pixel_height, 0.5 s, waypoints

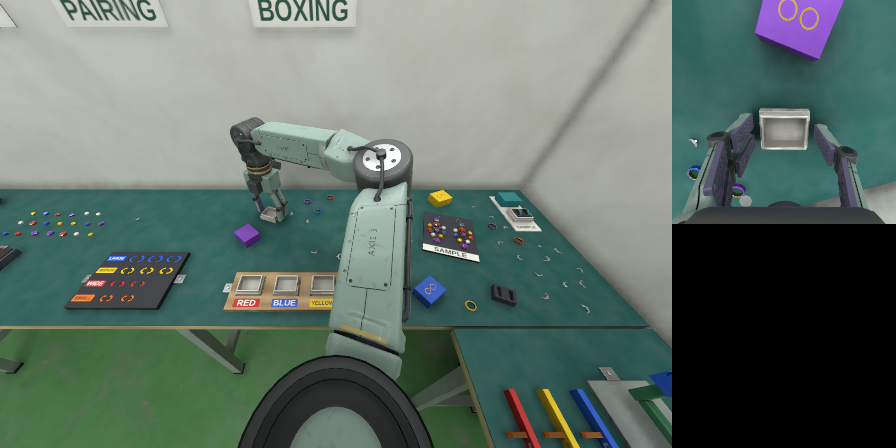R -209 480 541, 0 100 0, -93 0 38, 71. Base. Head 0 45. Camera 506, 0 71 71, 100 0 0

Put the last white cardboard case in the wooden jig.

R270210026500500500484 B500500500
